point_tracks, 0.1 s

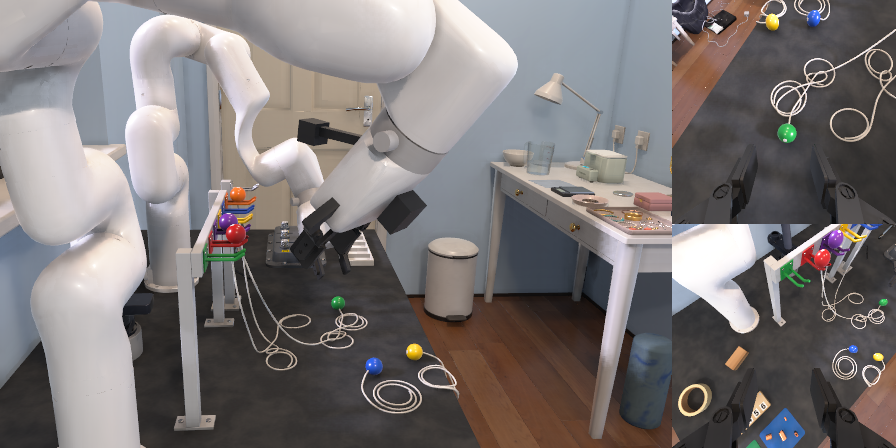R -11 19 654, -51 63 58, 61 -22 76, 56. L -9 93 1273, 27 91 -31, -89 12 -44, 56. Camera 547, 2 -96 -29
0: (384.5, 166.5, 0.584)
1: (304.0, 247.6, 0.625)
2: (345.5, 231.7, 0.683)
10: (316.6, 216.0, 1.310)
11: (315.3, 267.7, 1.256)
12: (345.9, 262.6, 1.289)

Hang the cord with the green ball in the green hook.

0: (384.6, 166.3, 0.584)
1: (304.0, 247.4, 0.624)
2: (345.5, 231.5, 0.683)
10: (316.9, 218.1, 1.309)
11: (315.6, 269.8, 1.254)
12: (346.2, 264.7, 1.288)
